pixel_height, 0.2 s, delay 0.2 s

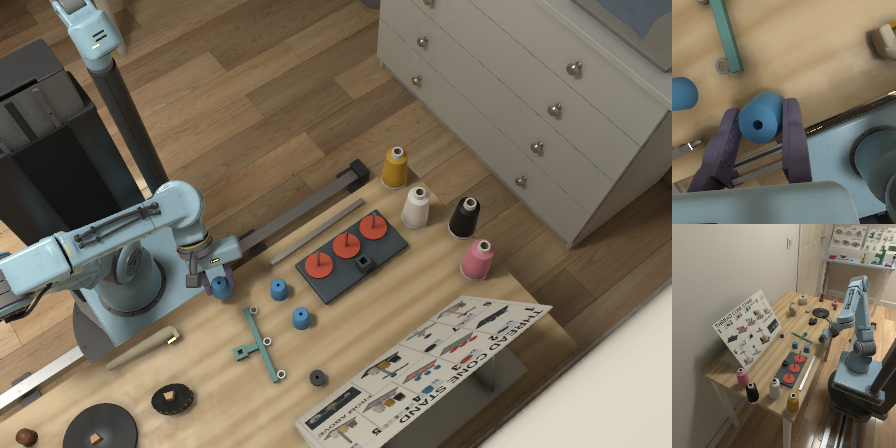R -254 1165 473, 19 85 -49, -93 0 -37, 34. Base. Camera 1228, -1 88 47, 100 1 0

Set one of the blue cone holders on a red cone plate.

R244267113500487500466
